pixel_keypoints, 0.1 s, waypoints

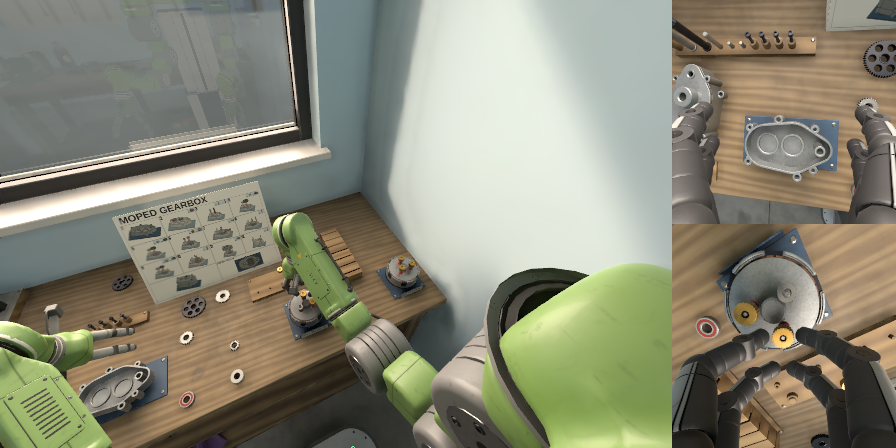R -96 191 773, 1 69 72, -100 -4 4, 23, tips 18 -21 146, 18 19 146, -18 10 147, -18 -12 146. L -554 289 581, -29 41 86, 89 -20 40, 126, tips 18 74 147, 18 -74 147, -18 -74 147, -18 74 147. Base. Camera 784, 0 -70 -72

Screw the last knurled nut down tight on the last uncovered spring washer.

R462553485475589486457588486t500498501i500502500m500512500r500491500 L221691500 B500500500
